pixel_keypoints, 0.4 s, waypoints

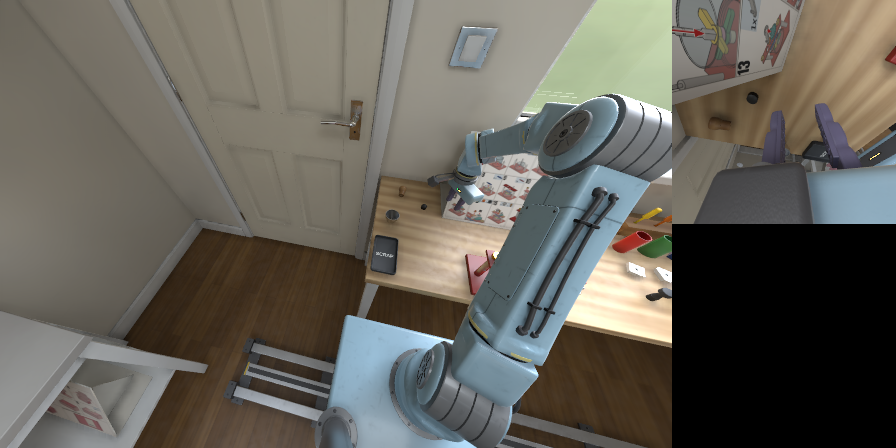R 382 -84 744, 1 60 80, 31 76 -57, 32. Base. Camera 660, 0 -60 -80

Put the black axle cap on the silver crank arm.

R600421638584450619592464624
